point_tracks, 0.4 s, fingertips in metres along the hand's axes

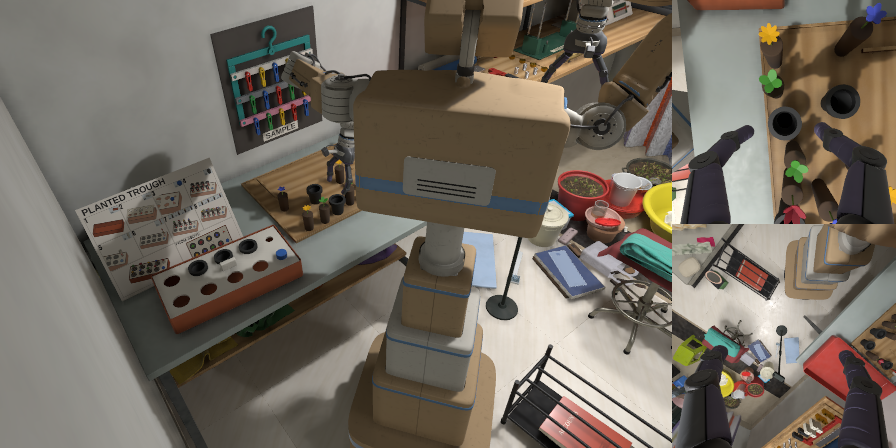R 603 -347 1252, 5 75 66, -95 -17 27, 126, tips 0 -74 146, 0 74 147. L 3 -134 1660, -21 83 51, -54 -54 65, 70, tips 0 44 146, 0 -43 147. Base. Camera 1127, -5 -75 -66
0: (585.0, 39.9, 1.173)
1: (603.1, 89.5, 1.233)
2: (541.3, 84.1, 1.272)
3 thumb: (0.000, -0.074, 0.146)
4 index: (0.000, 0.074, 0.147)
10: (343.5, 150.9, 1.598)
11: (328.7, 176.8, 1.689)
12: (343.2, 189.8, 1.631)
13 thumb: (0.000, 0.044, 0.146)
14 index: (0.000, -0.043, 0.147)
base: (0.000, 0.000, 0.000)

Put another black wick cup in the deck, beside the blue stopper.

0: (584.9, 39.9, 1.173)
1: (602.9, 89.5, 1.233)
2: (541.2, 84.1, 1.272)
10: (343.7, 151.8, 1.601)
11: (328.8, 177.5, 1.692)
12: (343.2, 190.5, 1.633)
14 index: (0.000, -0.044, 0.147)
